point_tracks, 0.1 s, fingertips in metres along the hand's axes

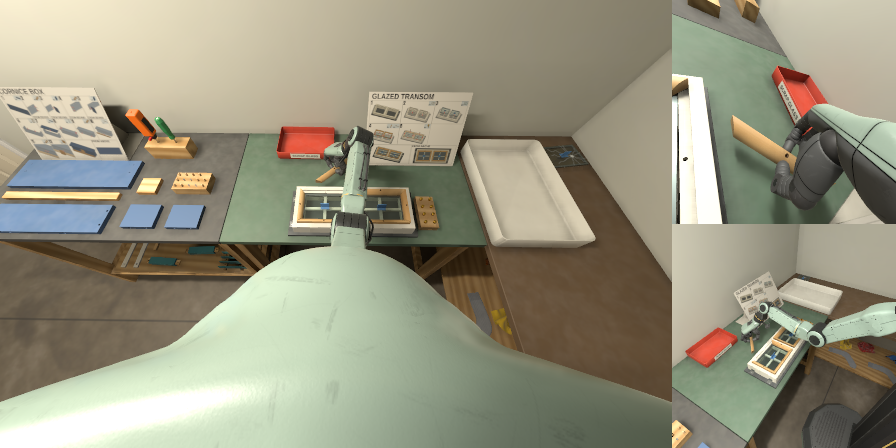R -4 -238 995, 3 50 87, -65 -65 40, 5, tips 22 37 129, 25 70 130, 8 53 77, -14 51 68. Base. Head 0 62. Camera 814, 0 -47 -88
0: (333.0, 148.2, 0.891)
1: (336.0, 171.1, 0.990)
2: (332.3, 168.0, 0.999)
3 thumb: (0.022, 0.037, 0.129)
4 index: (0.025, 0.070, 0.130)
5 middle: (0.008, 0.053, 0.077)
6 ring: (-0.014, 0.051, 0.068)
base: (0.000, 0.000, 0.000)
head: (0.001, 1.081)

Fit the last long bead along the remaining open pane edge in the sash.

0: (331.8, 146.8, 0.863)
1: (334.3, 170.3, 0.962)
2: (331.7, 167.5, 0.971)
3 thumb: (0.023, 0.042, 0.126)
4 index: (0.025, 0.066, 0.129)
